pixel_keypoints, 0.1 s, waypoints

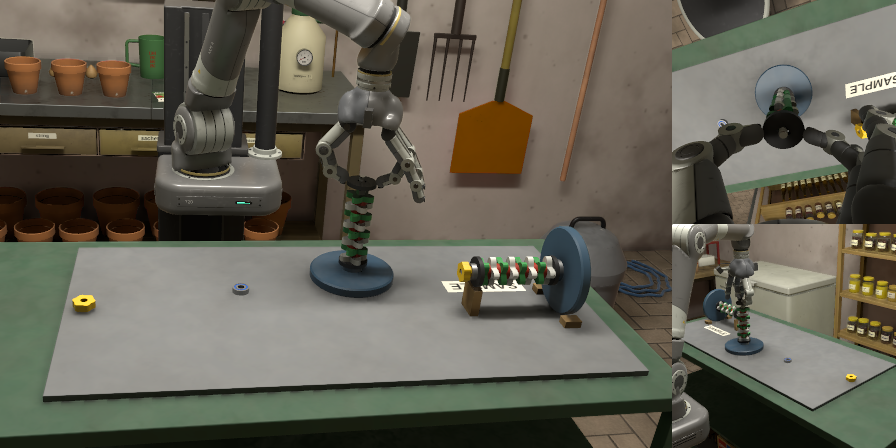R 48 -77 1386, -9 90 42, 99 13 -7, 49, tips 0 -38 160, 30 104 171, 0 35 162, -30 104 171. Base. Camera 713, 9 -91 -41

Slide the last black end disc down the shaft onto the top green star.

R531353505510444505539449506t500503499i500500500m500498499r500501500 B500500500
